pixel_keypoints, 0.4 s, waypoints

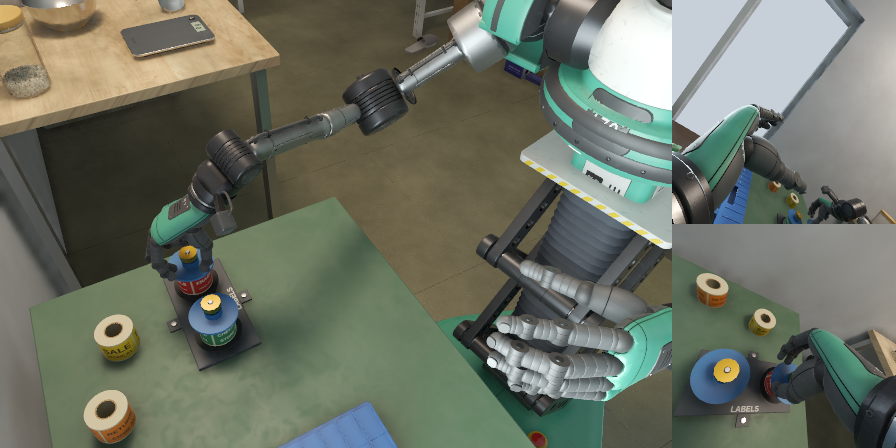R -239 70 848, 1 72 70, -99 11 -10, 35, tips 14 21 125, 24 71 125, 6 71 126, -10 40 66, -21 39 59. L 162 64 461, -88 -32 35, 45 -35 82, 96, tips 15 12 123, 21 -106 124, 4 -106 125, -13 -107 122, -28 -104 102. Camera 749, 0 -70 -71

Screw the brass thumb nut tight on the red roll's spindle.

R337438561368516555337521556t502502500i500500500m500500500r500500499l500500500 L835690500694566500672658500
